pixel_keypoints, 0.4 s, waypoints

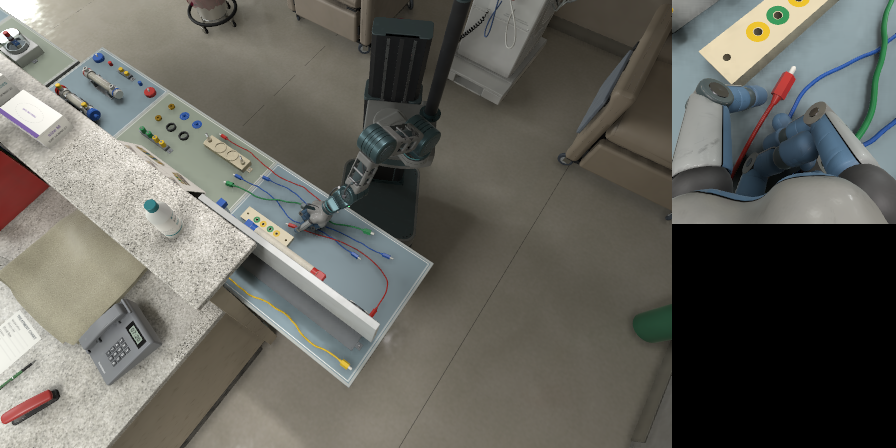R -138 1 1608, -66 39 65, 43 -52 74, 15, tips 0 -39 158, -16 0 125, 0 -5 144, 23 0 96. Base. Camera 2247, -3 -41 -91

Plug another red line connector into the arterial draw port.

R484481501465501504467497497t500522502i496500496m500496497r501500503 B500500500
